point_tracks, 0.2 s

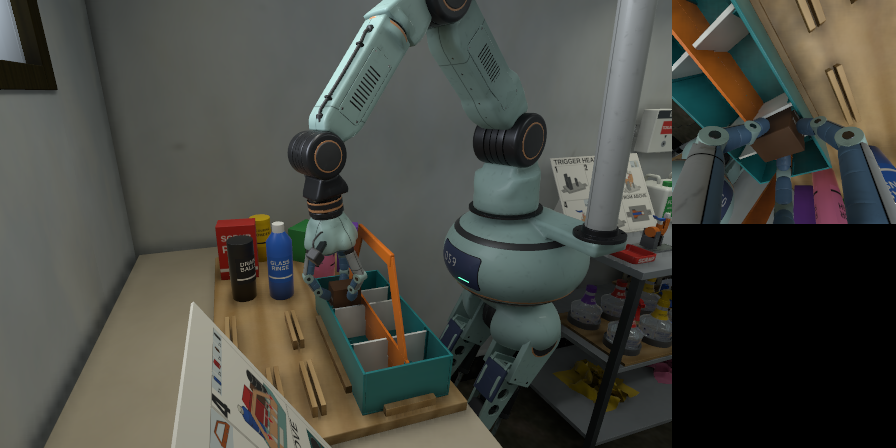R 7 119 689, 15 92 37, -71 -16 69, 36, tips 0 -27 146, 22 12 146, -23 13 146. Base. Camera 455, 0 -94 -33
0: (328.7, 228.4, 0.644)
1: (350.3, 292.1, 0.669)
2: (328.3, 283.6, 0.708)
3: (0.000, -0.027, 0.146)
4: (0.022, 0.012, 0.146)
5: (-0.023, 0.013, 0.146)
base: (0.000, 0.000, 0.000)

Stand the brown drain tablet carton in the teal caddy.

0: (328.7, 228.1, 0.644)
1: (351.2, 292.2, 0.668)
2: (327.5, 283.0, 0.709)
3: (0.000, -0.030, 0.146)
4: (0.024, 0.014, 0.146)
5: (-0.026, 0.014, 0.146)
